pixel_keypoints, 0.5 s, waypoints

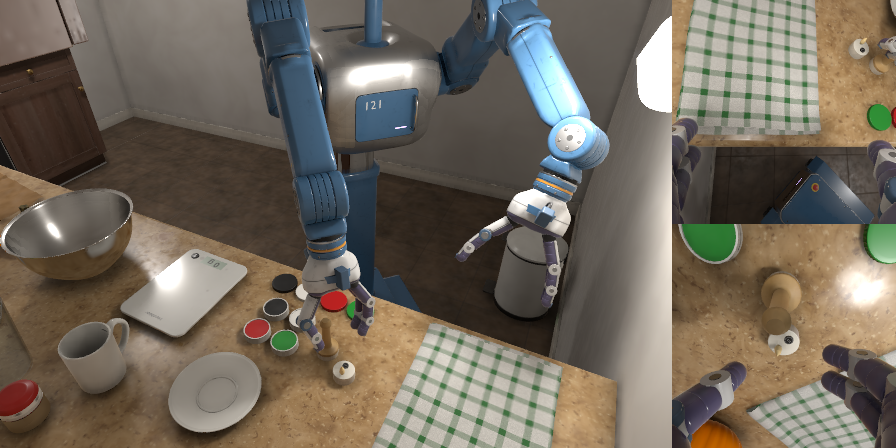R 5 178 729, 12 92 36, 86 -28 43, 59, tips 0 -38 146, 12 38 147, -12 37 147. L 282 84 744, -39 89 25, -84 -45 29, 126, tips 0 75 145, 12 -74 147, -12 -74 147. Camera 658, -3 -81 -58

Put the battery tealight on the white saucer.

R498623538488726538524701532t500504500i500496500m500497500 L702478500
